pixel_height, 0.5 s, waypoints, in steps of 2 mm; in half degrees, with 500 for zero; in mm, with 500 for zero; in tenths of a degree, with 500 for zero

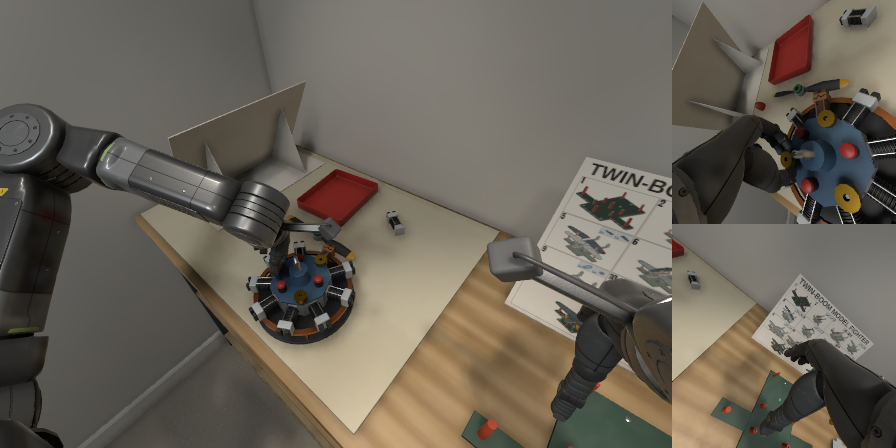R 221 324 131, 0 100 0, 67 0 74, 96, tips 15 -12 123, 21 106 124, 4 106 125, -13 107 122, -28 104 102. L -154 459 386, -21 97 -11, 2 -10 -99, 25, tips 14 -27 124, 24 -67 125, 6 -67 126, -10 -40 64, -21 -40 57. Base. Camera 1398, -5 68 73, 100 8 0

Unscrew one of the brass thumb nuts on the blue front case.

R578356537500500500500 L276264469500576499480t501494499i500505500m500506500r500500502l500501503 B500500500
